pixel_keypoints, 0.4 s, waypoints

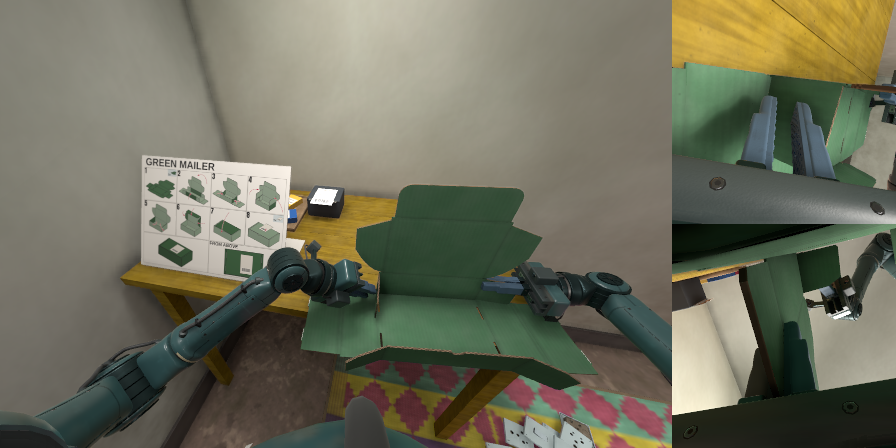R 340 135 504, -97 -1 23, -19 57 -80, 3. L 70 151 508, 73 35 58, 67 -51 -54, 14. Base. Camera 1243, 0 -81 -58

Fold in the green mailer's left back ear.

R711595504647585500650594511 L535573442558598499543597493 B500500500
